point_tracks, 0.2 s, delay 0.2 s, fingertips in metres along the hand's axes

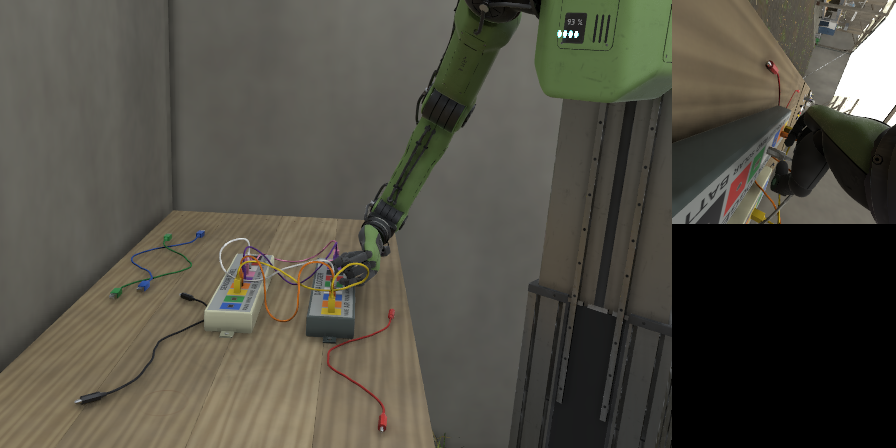R -5 111 1366, -87 44 -24, 40 34 -85, 15, tips 17 26 106, 17 68 107, 6 44 73, -10 41 64. Base. Camera 543, 4 -96 -27
0: (382.8, 251.2, 1.394)
1: (329.0, 274.1, 1.381)
2: (335.8, 281.1, 1.351)
3 thumb: (0.017, 0.026, 0.106)
4 index: (0.017, 0.068, 0.107)
5 middle: (0.006, 0.044, 0.073)
6 ring: (-0.010, 0.041, 0.064)
base: (0.000, 0.000, 0.000)

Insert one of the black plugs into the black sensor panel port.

0: (388.9, 214.3, 1.408)
1: (341.2, 240.2, 1.365)
2: (352.0, 244.4, 1.339)
4 index: (0.017, 0.067, 0.107)
5 middle: (0.006, 0.043, 0.074)
6 ring: (-0.010, 0.040, 0.066)
